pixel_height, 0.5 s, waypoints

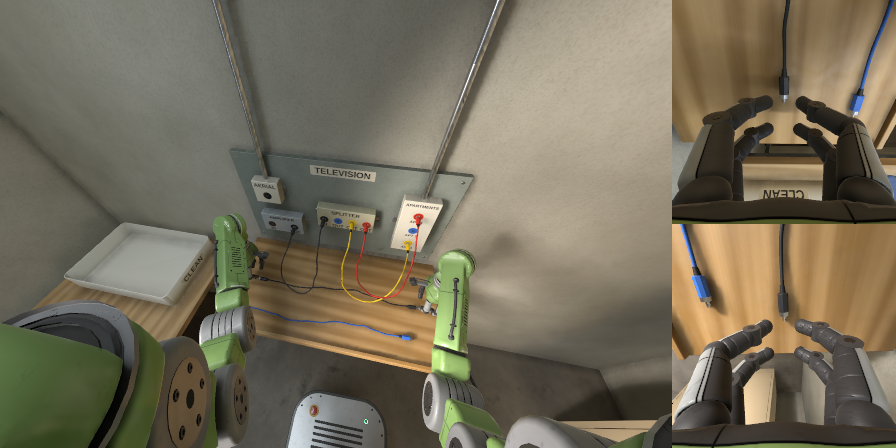R 315 763 315, -2 100 1, 19 0 98, 24, tips 19 -20 147, 18 20 147, -18 20 147, -18 -21 146. L -315 764 441, 2 100 -1, -20 -1 -98, 24, tips 18 20 146, 18 -20 146, -18 -20 146, -18 20 147. Base. Head 9 48. Camera 827, 0 75 67, 100 0 0

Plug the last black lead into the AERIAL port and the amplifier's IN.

R419305033500498500501i500500500m500500500r500500500 L261273049500498500499t500500500i500500500m500500500r500500500 B500500500 E501499
